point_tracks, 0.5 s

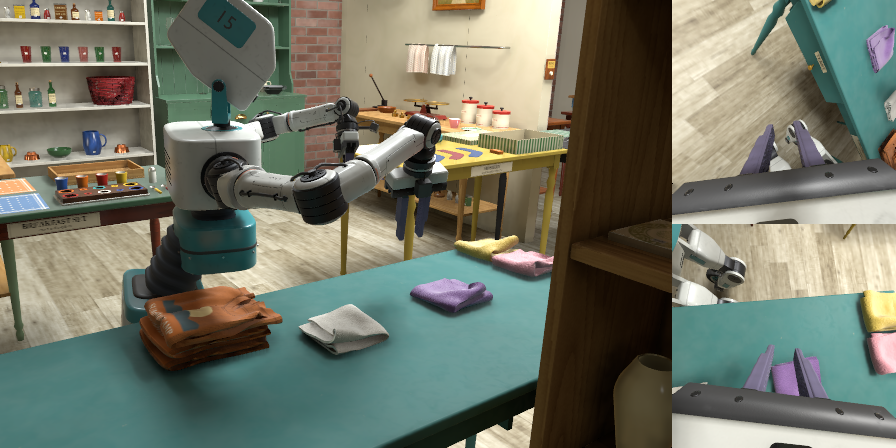R 170 19 1429, -3 81 58, 95 -16 28, 36. L 41 -100 1866, 3 99 -16, 12 -16 -98, 36. Base. Camera 1350, 2 -96 -29
0: (414.3, 187.0, 1.359)
1: (397.4, 233.1, 1.421)
2: (419.7, 229.1, 1.437)
10: (347.2, 151.1, 1.885)
11: (350.0, 187.8, 1.839)
12: (347.3, 191.7, 1.894)
base: (0.000, 0.000, 0.000)

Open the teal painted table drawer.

0: (414.7, 186.9, 1.360)
1: (397.8, 233.0, 1.422)
2: (420.0, 229.1, 1.438)
10: (347.2, 151.1, 1.885)
11: (350.0, 187.8, 1.839)
12: (347.4, 191.7, 1.894)
base: (-0.017, 0.001, -0.153)
